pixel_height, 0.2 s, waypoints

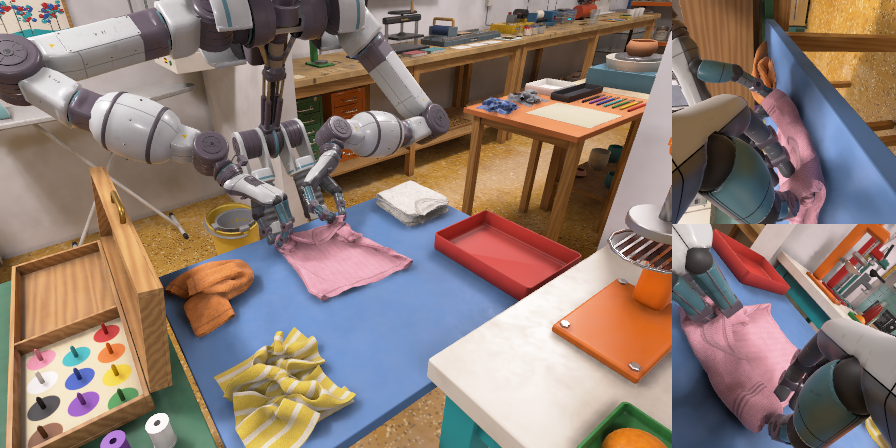R -168 535 841, 16 96 -24, 87 -25 -43, 16, tips 21 40 154, 30 76 154, 6 76 155. L -27 534 945, 45 58 -68, 82 3 57, 17, tips 21 -39 153, 30 -76 155, 6 -76 155. Base. Camera 585, -2 51 86, 100 5 0

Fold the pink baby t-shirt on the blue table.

R276236050500500500505t500497500i500502500m500503500 L334212051500500500505t500502500i500497500m500497500
